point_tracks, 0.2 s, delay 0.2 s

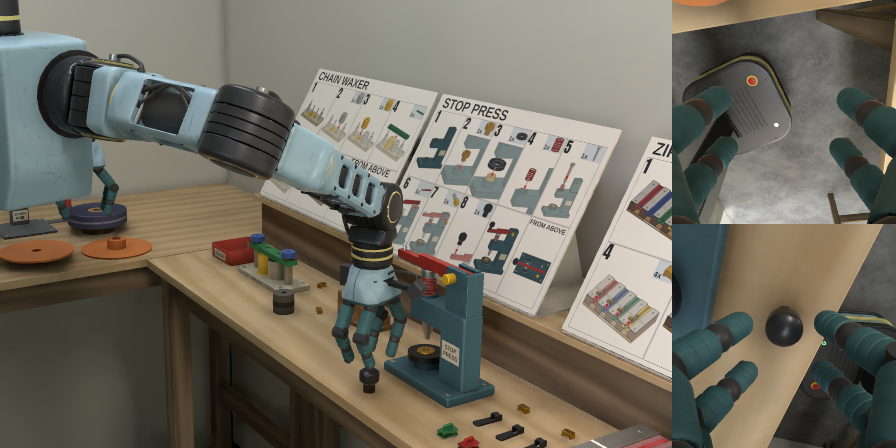R 50 185 1451, -1 96 27, -62 21 -76, 36, tips 18 -26 131, 19 26 131, -19 26 131, -19 -26 131. L -483 -30 1921, -1 96 27, 92 -10 37, 62, tips 19 39 131, 19 -39 131, -19 -39 131, -19 40 131. Base. Camera 1432, 1 -96 -27
0: (370.7, 271.6, 1.418)
1: (380.5, 344.2, 1.472)
2: (357.7, 355.8, 1.430)
3: (0.018, -0.026, 0.131)
4: (0.019, 0.026, 0.131)
5: (-0.019, 0.026, 0.131)
6: (-0.019, -0.026, 0.131)
10: (80.3, 146.4, 1.888)
11: (105.8, 205.6, 1.937)
12: (62.3, 209.7, 1.906)
13: (0.019, 0.039, 0.131)
14: (0.019, -0.039, 0.131)
15: (-0.019, -0.039, 0.131)
16: (-0.019, 0.040, 0.131)
base: (0.000, 0.000, 0.000)

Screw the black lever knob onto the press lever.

0: (371.2, 284.0, 1.424)
1: (378.8, 357.0, 1.473)
2: (360.5, 366.6, 1.439)
3: (0.018, -0.020, 0.131)
4: (0.019, 0.018, 0.130)
5: (-0.019, 0.017, 0.130)
6: (-0.019, -0.017, 0.130)
10: (80.3, 146.4, 1.888)
11: (106.0, 205.6, 1.936)
12: (62.3, 209.7, 1.906)
15: (-0.019, -0.040, 0.131)
